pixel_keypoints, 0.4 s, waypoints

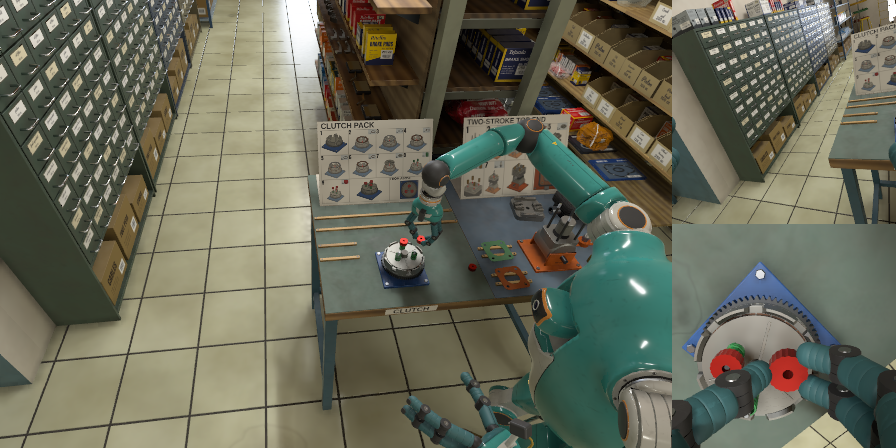R 253 39 1223, -2 72 70, 83 41 -39, 15, tips 0 -16 145, 12 16 146, -12 16 146. L 178 284 684, -56 -54 63, 78 -7 62, 126, tips 0 75 145, 12 -74 147, -12 -74 147. Base. Camera 1011, 4 -72 -70

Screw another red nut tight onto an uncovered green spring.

R569487487560531482566532494t500506498i500495498m500494498 L662847501630731501576774500 B500500500
